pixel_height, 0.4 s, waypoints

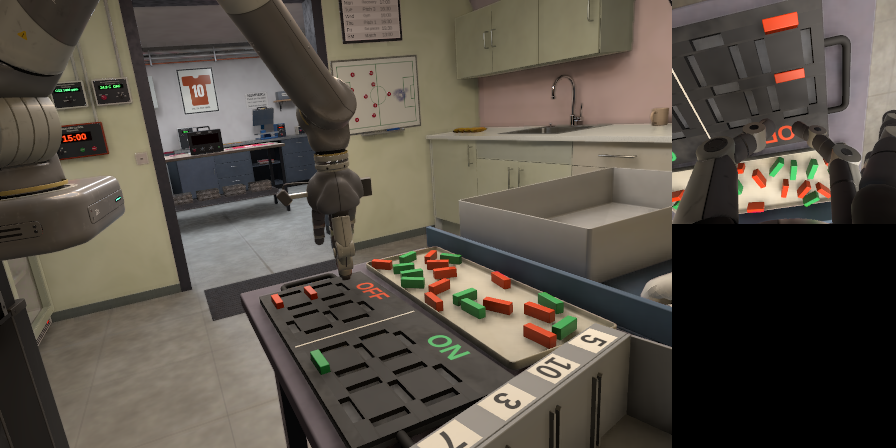R -18 266 762, -1 100 3, -13 -3 99, 21, tips 0 -24 176, 30 124 157, 0 21 177, -30 124 158. Camera 337, -3 24 97, 99 11 0

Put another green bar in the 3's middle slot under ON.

R382257071500533499493t500504499i500500500m500494499r500499501
